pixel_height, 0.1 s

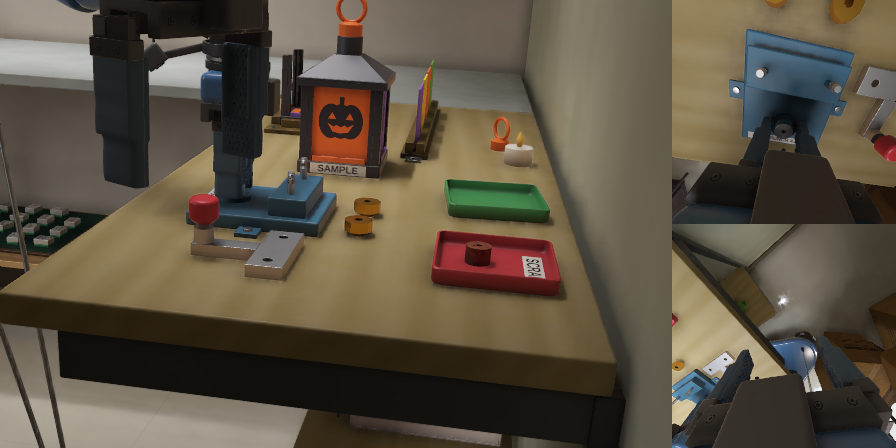R -87 123 521, 0 100 0, -56 0 -83, 94. L -100 245 900, 0 100 0, -16 0 -99, 36. Camera 280, 1 31 95, 100 -5 0

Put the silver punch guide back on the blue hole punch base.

L234168050
